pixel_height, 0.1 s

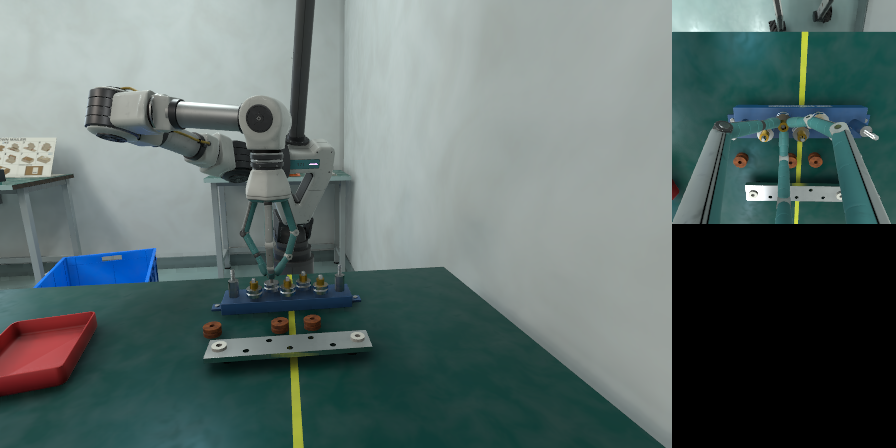R -128 262 681, 0 100 0, 93 0 -37, 11, tips 0 -13 199, 10 5 199, -10 6 199. Base. Camera 329, 0 24 97, 100 0 0

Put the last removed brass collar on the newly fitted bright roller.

R271275057500500500489t500505499i495496498m506496498
